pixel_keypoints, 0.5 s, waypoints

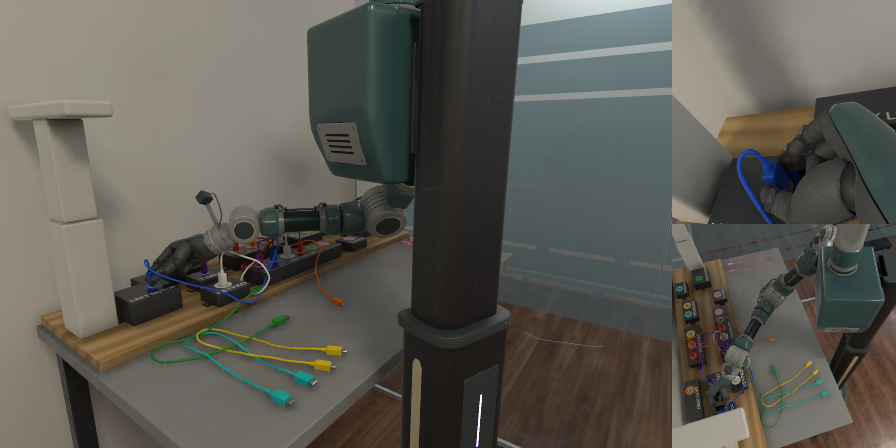R -392 116 884, -54 69 -48, -71 -8 70, 6, tips 19 34 124, 16 65 126, 6 45 63, -10 43 56, -22 41 51. Base. Camera 402, -1 -97 -23

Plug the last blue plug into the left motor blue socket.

R356506496321565493314562499t498494500i499501500m500499505r500498503l500500503 B500500500
